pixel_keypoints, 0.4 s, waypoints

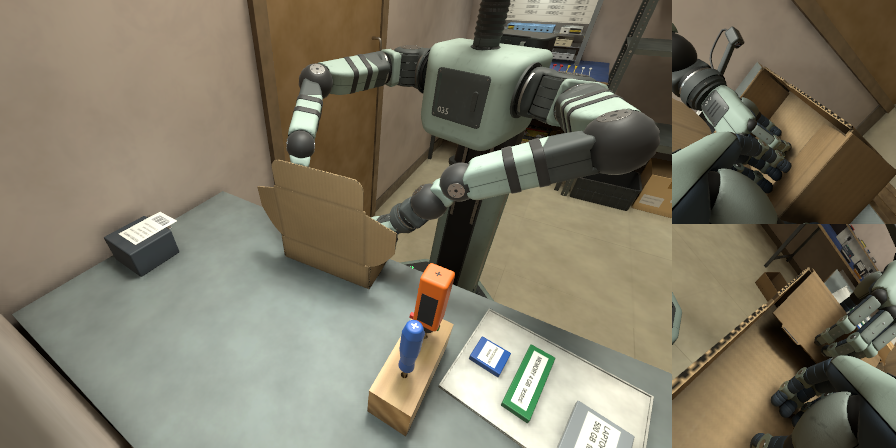R -6 53 878, -2 79 62, 82 36 -44, 26, tips 13 20 105, 17 59 105, 4 59 105, -10 59 102. L 99 57 809, -3 78 62, 87 32 -37, 51, tips 13 -10 104, 17 -72 105, 3 -75 105, -10 -71 102. Base. Camera 1391, -2 -79 -61

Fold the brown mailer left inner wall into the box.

R497478509489526511505539508t500499500i501509502m499500500r500500500 L542483519552549514530539512t500493500i500505500m500503500r500502500 B500500500
